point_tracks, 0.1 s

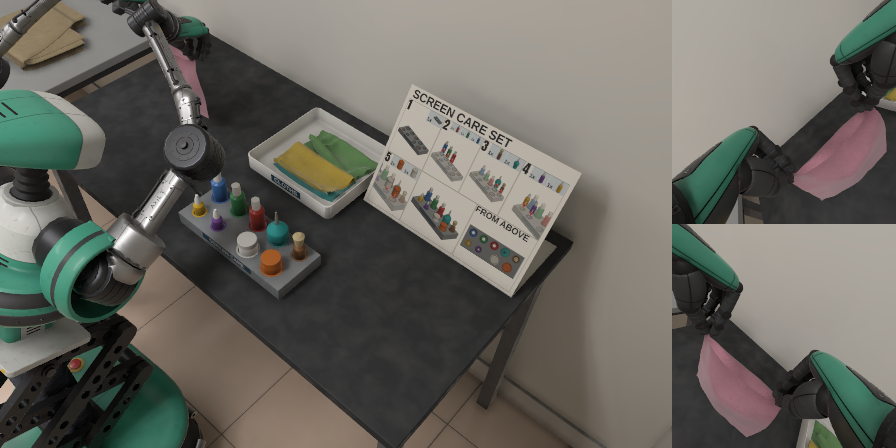R -349 -411 1537, 3 52 85, 50 -75 44, 0, tips 14 43 125, 22 49 125, 4 51 126, -13 47 122, -27 49 110. L -464 -493 1612, 17 62 76, -80 54 -27, 0, tips 14 -41 125, 23 -50 126, 3 -50 125, -13 -47 122, -27 -49 109. Base. Camera 1124, 1 -66 -75
0: (179.0, 13.3, 1.435)
1: (188.3, 55.6, 1.533)
2: (193.2, 50.4, 1.542)
3: (0.014, 0.043, 0.125)
4: (0.022, 0.049, 0.125)
5: (0.004, 0.051, 0.126)
6: (-0.013, 0.047, 0.122)
7: (-0.027, 0.049, 0.110)
10: (132.9, -14.6, 1.521)
11: (148.7, 30.3, 1.610)
12: (155.7, 26.7, 1.615)
13: (0.014, -0.041, 0.125)
14: (0.023, -0.050, 0.126)
15: (0.003, -0.050, 0.125)
16: (-0.013, -0.047, 0.122)
17: (-0.027, -0.049, 0.109)
base: (0.000, 0.000, 0.000)

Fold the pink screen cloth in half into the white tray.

0: (187.4, 16.5, 1.424)
1: (196.6, 58.7, 1.522)
2: (201.5, 53.3, 1.531)
3: (0.016, 0.054, 0.121)
4: (0.021, 0.044, 0.123)
5: (0.004, 0.047, 0.124)
10: (140.3, -12.1, 1.509)
11: (156.3, 32.7, 1.598)
12: (163.3, 28.9, 1.604)
13: (0.016, -0.054, 0.120)
14: (0.020, -0.042, 0.123)
15: (0.004, -0.046, 0.124)
